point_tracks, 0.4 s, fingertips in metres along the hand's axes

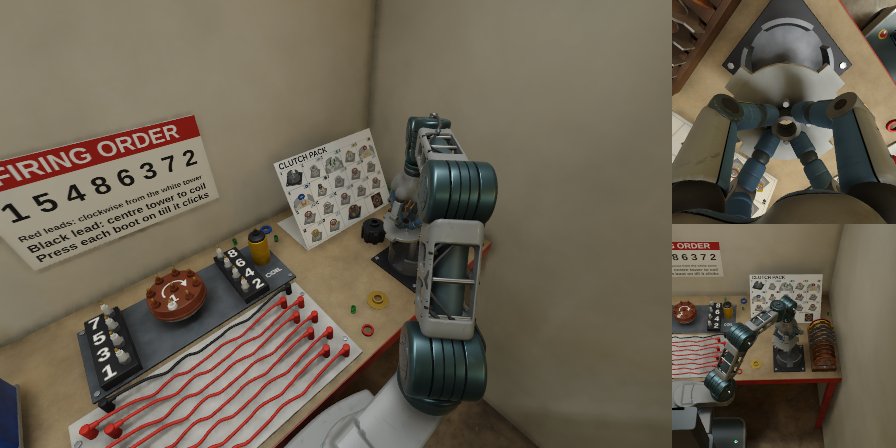R 200 -11 852, 0 76 65, -75 42 -50, 24, tips 0 -20 156, 24 0 157, 0 22 157, -19 0 156. Base. Camera 1566, 0 -77 -64
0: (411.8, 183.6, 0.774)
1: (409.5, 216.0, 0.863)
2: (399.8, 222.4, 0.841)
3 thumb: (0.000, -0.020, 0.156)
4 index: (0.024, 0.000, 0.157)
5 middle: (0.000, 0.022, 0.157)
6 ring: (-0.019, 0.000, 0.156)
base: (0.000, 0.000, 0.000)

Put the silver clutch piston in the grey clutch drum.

0: (420.4, 189.2, 0.788)
1: (415.7, 221.6, 0.873)
2: (409.6, 225.8, 0.859)
3 thumb: (0.000, 0.001, 0.144)
4 index: (-0.011, 0.000, 0.134)
5 middle: (0.000, -0.012, 0.134)
6 ring: (0.011, 0.001, 0.137)
base: (0.000, 0.000, 0.001)
